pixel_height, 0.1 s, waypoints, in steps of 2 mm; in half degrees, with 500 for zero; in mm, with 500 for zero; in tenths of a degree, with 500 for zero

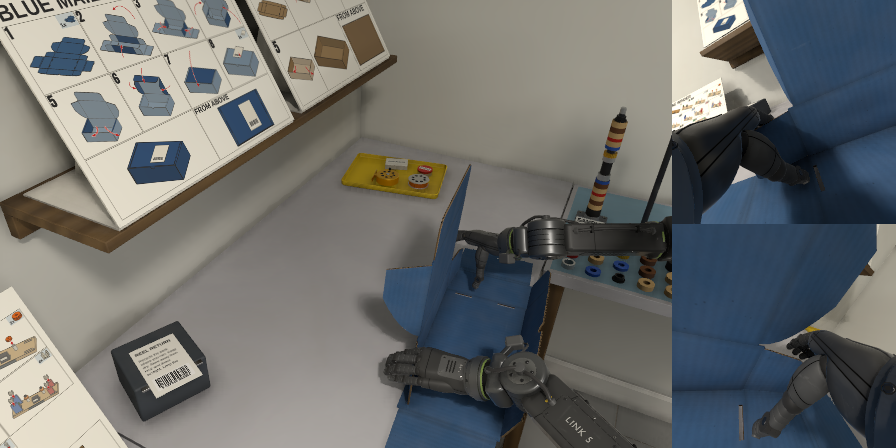R 257 701 933, -42 90 10, -51 -32 79, 81, tips 13 -17 100, 18 95 101, 3 95 102, -10 96 99, -24 94 82. L 139 717 653, -32 83 45, 88 44 -19, 68, tips 17 -7 107, 18 -88 105, 3 -88 106, -11 -89 102, -23 -85 88. Base. Camera 1507, 0 54 84, 100 0 0

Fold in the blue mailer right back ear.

R457266403504495501499t500500500i500500500m500501500r500500500 L416375392499500501505t496510498i500507501m500505499r500511499l499502501 B500500500
